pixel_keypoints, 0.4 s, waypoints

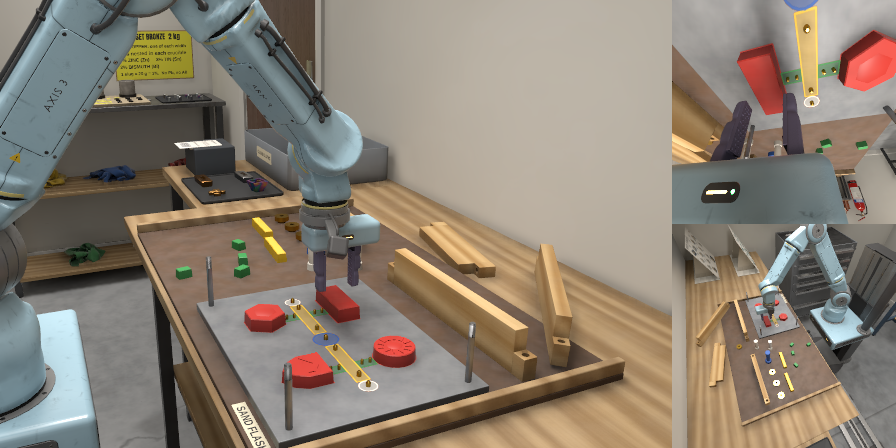R -16 81 938, -1 95 32, -92 12 -38, 39. Base. Camera 445, 1 -95 -32

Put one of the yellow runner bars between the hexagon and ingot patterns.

R468402558481516552455522559 B500500500
